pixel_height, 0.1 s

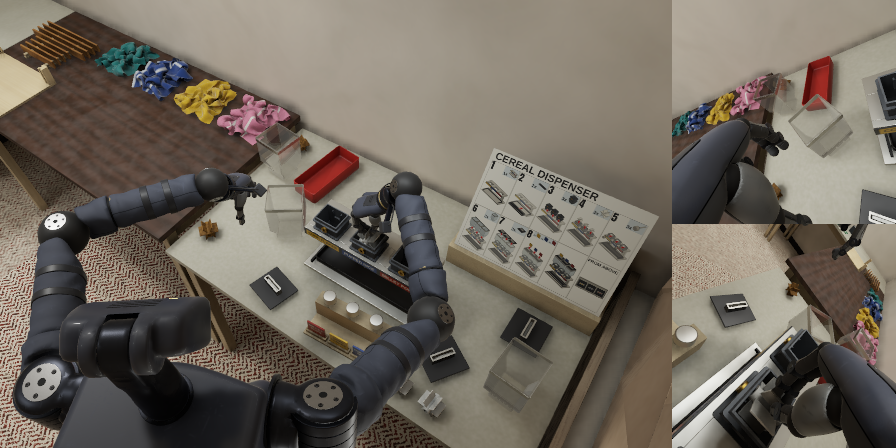R 32 1094 848, 10 99 6, -93 7 37, 0, tips 15 40 124, 23 55 125, 7 51 125, -10 43 56, -22 42 51. L -284 1029 888, 0 100 0, -16 0 -99, 77, tips 15 -1 124, 24 -92 126, 6 -93 126, -10 -40 66, -22 -39 59. Base. Camera 1337, -4 78 62, 100 5 0

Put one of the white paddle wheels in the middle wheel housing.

R368230241499499500500t496516494i499494498m499493497r500499500l500500500 L245205308t500500500i500500500m500500500r500499499l500500499 B500500500
